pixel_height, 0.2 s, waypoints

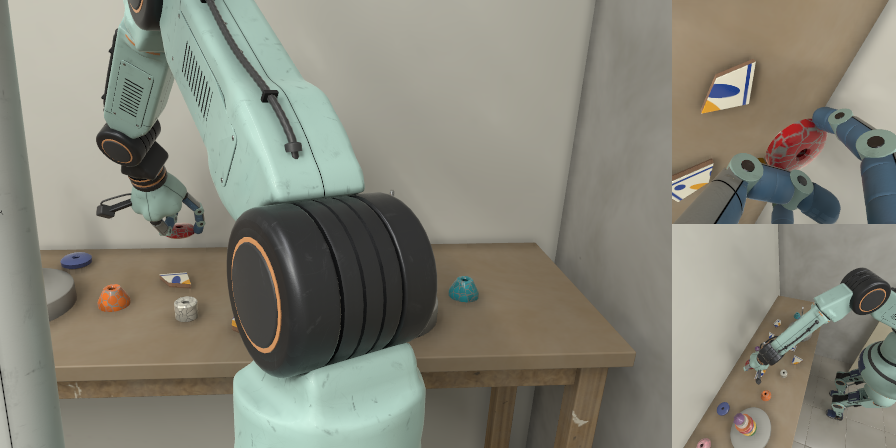R -295 421 1015, 7 86 51, 10 -52 85, 53, tips 0 29 102, 33 16 152, -34 18 152. Base. Camera 514, 0 37 93, 100 -1 0

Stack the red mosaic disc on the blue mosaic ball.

R208220123496527498485t500500500i490499498m510498499 B500500500
